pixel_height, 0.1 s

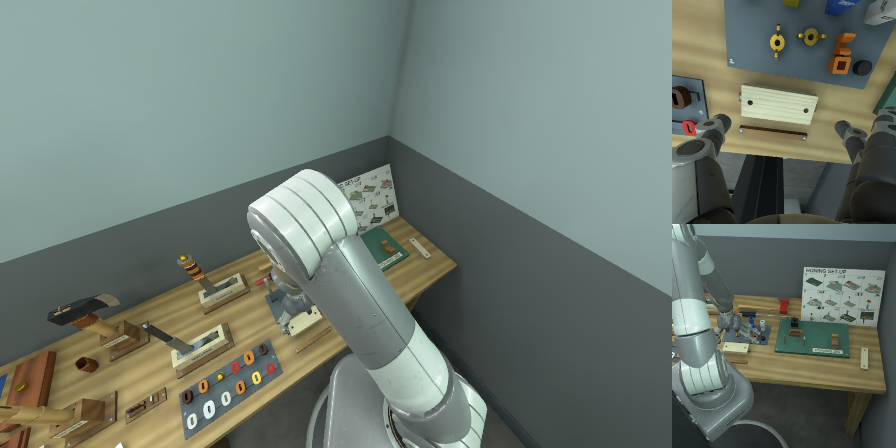R -114 827 322, 5 100 -1, 77 -3 63, 144, tips 0 -85 176, 30 122 159, 0 83 178, -30 122 159. Base. Camera 917, 0 73 68, 100 0 0

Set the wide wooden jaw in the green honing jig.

R302314077502511504499t500500500i500504496m500500500r500504496 B500500500
